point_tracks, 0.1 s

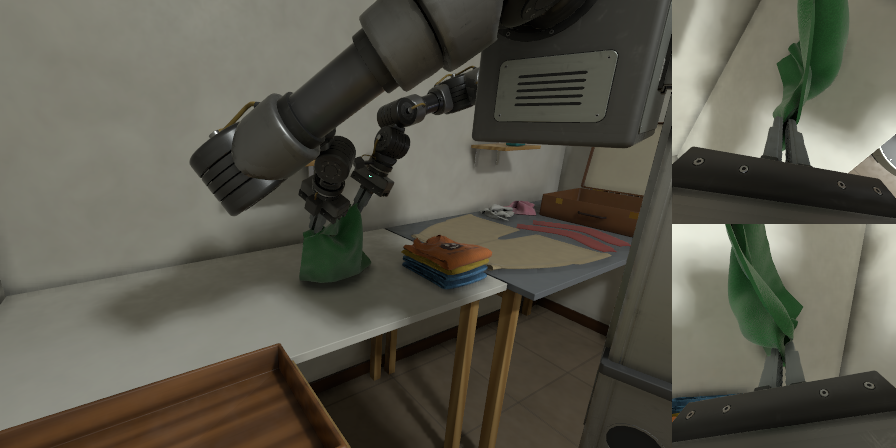R 60 -44 1005, -43 83 37, -71 -56 42, 6. L -49 4 849, -23 64 73, 73 62 -31, 6. Base. Camera 1234, 0 -96 -29
0: (375.4, 171.1, 0.961)
1: (359.2, 210.1, 0.999)
2: (352.5, 205.2, 1.010)
10: (325.3, 189.8, 0.761)
11: (318.7, 228.0, 0.845)
12: (311.1, 221.4, 0.853)
base: (0.000, 0.000, 0.000)

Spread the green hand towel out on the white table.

0: (375.6, 163.2, 0.955)
1: (359.1, 202.7, 0.994)
2: (352.7, 198.1, 1.004)
10: (325.2, 180.1, 0.755)
11: (318.8, 219.7, 0.839)
12: (310.7, 212.8, 0.847)
